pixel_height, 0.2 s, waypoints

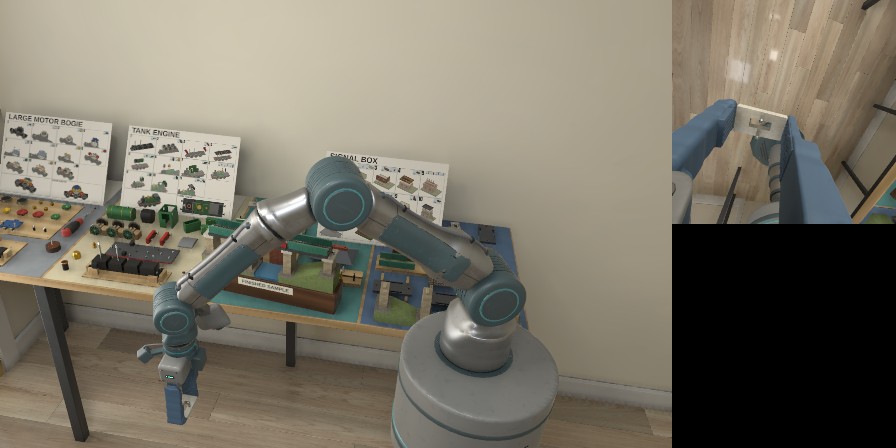R -263 963 878, 2 100 7, 17 -8 98, 57. Base. Camera 1102, 3 52 86, 100 -5 0

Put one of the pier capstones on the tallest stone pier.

R188393139500500500490 B477440500
